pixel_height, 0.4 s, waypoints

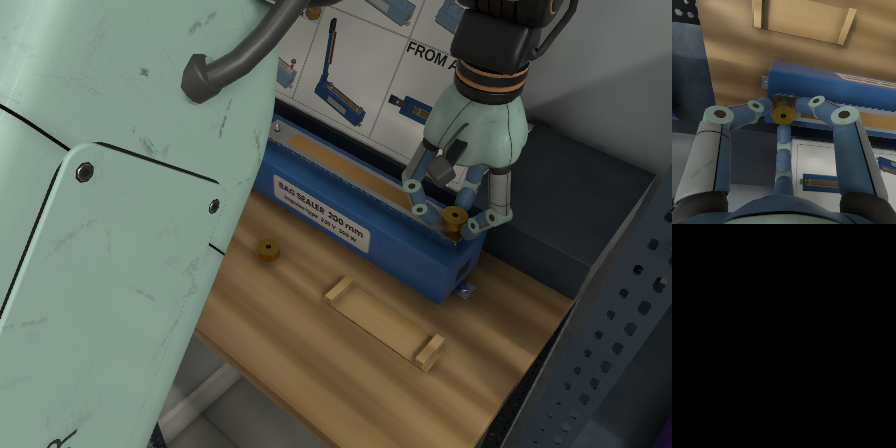R 142 415 449, 0 100 -1, -49 0 87, 32, tips 0 -24 146, 20 12 147, -21 12 147. Base. Camera 517, 3 70 72, 100 -4 0

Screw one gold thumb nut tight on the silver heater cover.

R454212102500416500495t500505500i496498500m505497500 B500500500
